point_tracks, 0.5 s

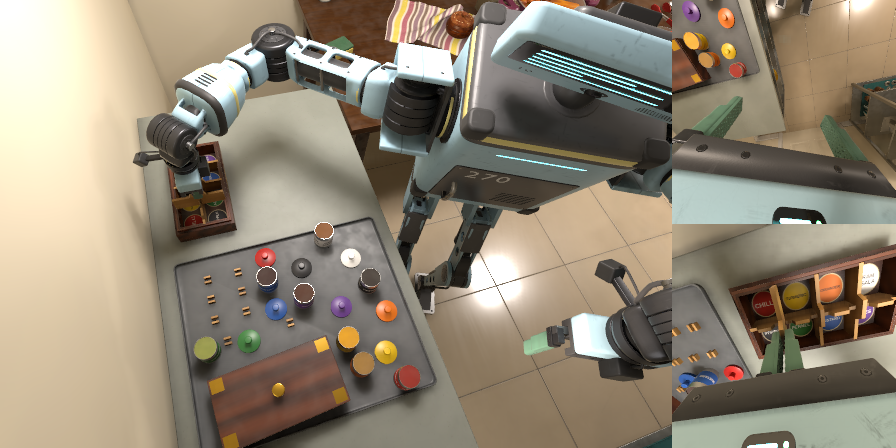R -334 -77 952, -9 44 89, -28 -87 40, 5. L 352 194 595, -8 45 89, 99 17 1, 110. Base. Camera 946, 8 -45 -89
0: (183.3, 162.0, 0.845)
1: (196.7, 195.3, 0.947)
2: (195.3, 186.6, 0.957)
10: (628.8, 337.1, 0.488)
11: (611.9, 359.8, 0.595)
12: (526.9, 345.4, 0.595)
base: (0.000, 0.000, 0.000)

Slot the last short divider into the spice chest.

0: (184.1, 163.0, 0.851)
1: (197.5, 195.4, 0.953)
2: (196.3, 188.5, 0.962)
10: (628.7, 337.1, 0.488)
11: (611.8, 359.9, 0.596)
12: (526.8, 345.4, 0.595)
